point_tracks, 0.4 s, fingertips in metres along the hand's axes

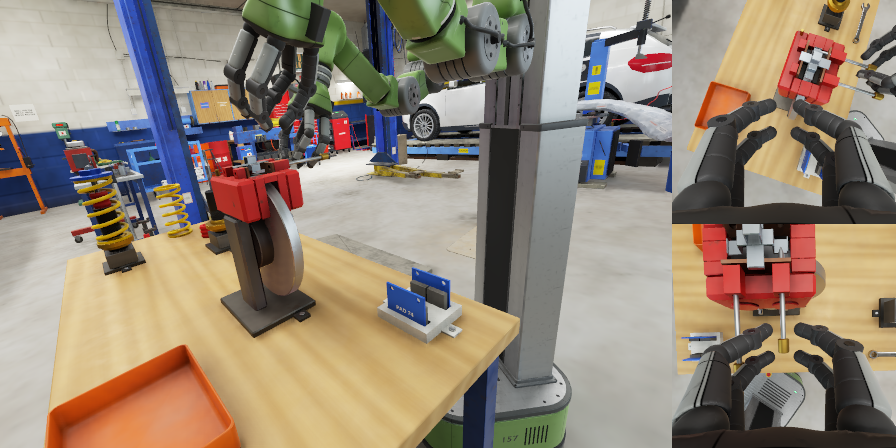R -76 -133 630, -22 97 5, -62 -18 76, 23, tips 19 -20 146, 18 19 147, -18 19 147, -18 -19 146. L -90 -145 405, -34 75 57, 55 -33 76, 18, tips 18 17 147, 18 -16 147, -18 -16 146, -18 16 146. Base. Camera 331, -11 -94 -32
0: (310.5, 98.5, 0.623)
1: (303.4, 157.5, 0.613)
2: (292.2, 157.1, 0.646)
3 thumb: (0.019, -0.020, 0.146)
4 index: (0.018, 0.019, 0.147)
5 middle: (-0.018, 0.019, 0.147)
6 ring: (-0.018, -0.019, 0.146)
10: (289.1, 6.7, 0.336)
11: (275.9, 111.3, 0.419)
12: (255.0, 113.0, 0.390)
13 thumb: (0.018, 0.017, 0.147)
14 index: (0.018, -0.016, 0.147)
15 middle: (-0.018, -0.016, 0.146)
16 ring: (-0.018, 0.016, 0.146)
base: (0.000, 0.000, 0.000)

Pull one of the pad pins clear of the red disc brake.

0: (310.8, 101.6, 0.626)
1: (303.0, 160.4, 0.617)
2: (293.2, 159.9, 0.646)
3 thumb: (0.019, -0.017, 0.146)
4 index: (0.018, 0.015, 0.147)
5 middle: (-0.018, 0.015, 0.147)
6 ring: (-0.018, -0.016, 0.146)
10: (289.4, 6.5, 0.336)
11: (276.2, 111.0, 0.419)
12: (255.2, 112.8, 0.390)
13 thumb: (0.018, 0.017, 0.146)
14 index: (0.018, -0.017, 0.146)
15 middle: (-0.018, -0.017, 0.146)
16 ring: (-0.018, 0.017, 0.146)
